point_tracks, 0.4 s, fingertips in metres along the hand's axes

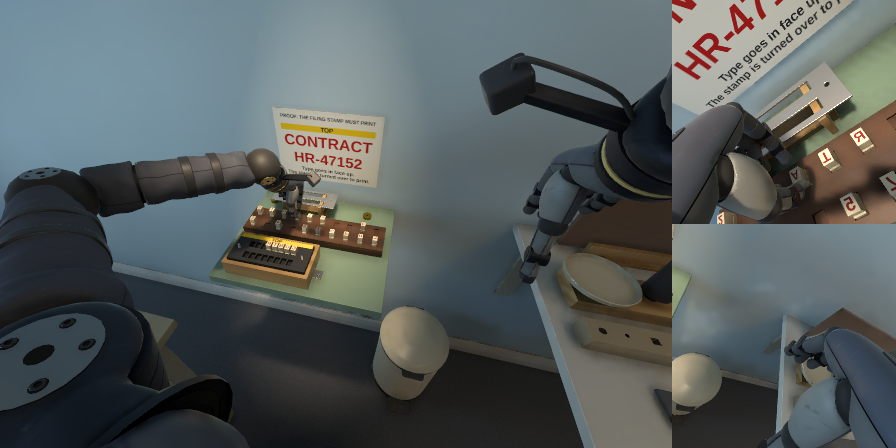R 227 13 311, 0 73 69, 52 -59 62, 96, tips 15 -12 123, 21 106 124, 4 106 125, -13 107 122, -28 104 102. L -110 -42 756, 0 73 69, -23 67 -71, 12, tips 15 -28 125, 15 -65 126, 6 -44 74, -9 -41 66, -21 -39 60. Camera 1351, 0 -73 -69
0: (603.9, 135.4, 0.228)
1: (528.8, 269.7, 0.275)
2: (535.7, 206.9, 0.347)
3 thumb: (0.015, -0.012, 0.123)
4 index: (0.021, 0.106, 0.124)
5 middle: (0.004, 0.106, 0.125)
6 ring: (-0.013, 0.107, 0.122)
7 little: (-0.028, 0.104, 0.102)
10: (290.5, 171.0, 0.674)
11: (293.6, 211.6, 0.745)
12: (297.3, 204.4, 0.768)
13 thumb: (0.015, -0.028, 0.125)
14 index: (0.015, -0.065, 0.126)
15 middle: (0.006, -0.044, 0.074)
16 ring: (-0.009, -0.041, 0.066)
17 little: (-0.021, -0.039, 0.060)

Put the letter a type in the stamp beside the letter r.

0: (604.0, 135.3, 0.228)
1: (528.8, 269.6, 0.275)
2: (535.8, 206.8, 0.347)
10: (291.1, 176.1, 0.683)
11: (294.6, 214.5, 0.758)
12: (297.2, 209.6, 0.773)
13 thumb: (0.015, -0.035, 0.125)
14 index: (0.015, -0.059, 0.126)
16 ring: (-0.010, -0.041, 0.066)
17 little: (-0.021, -0.040, 0.059)
